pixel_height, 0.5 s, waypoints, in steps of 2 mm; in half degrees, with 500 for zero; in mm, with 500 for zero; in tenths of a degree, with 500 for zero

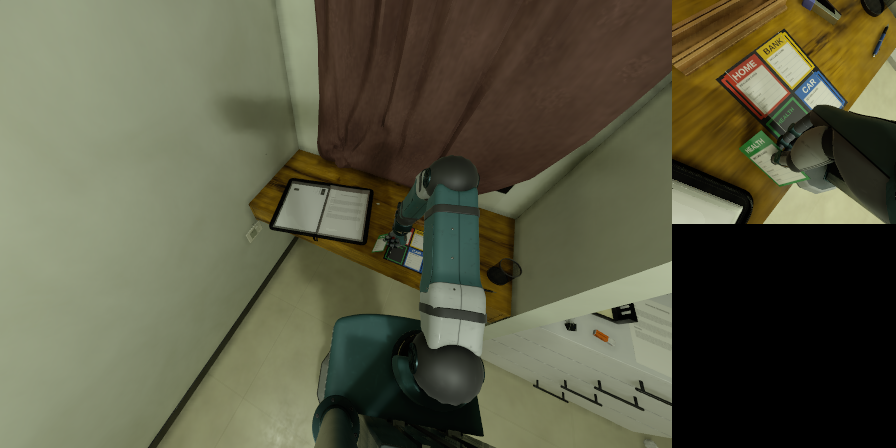R 230 882 517, -55 80 25, 74 61 -30, 0, tips 16 41 125, 21 55 125, 4 54 126. Base. Camera 1734, 0 82 57, 100 0 0

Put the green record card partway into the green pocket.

R386240427500500500514t500491500i500507500m500508500 B500500500
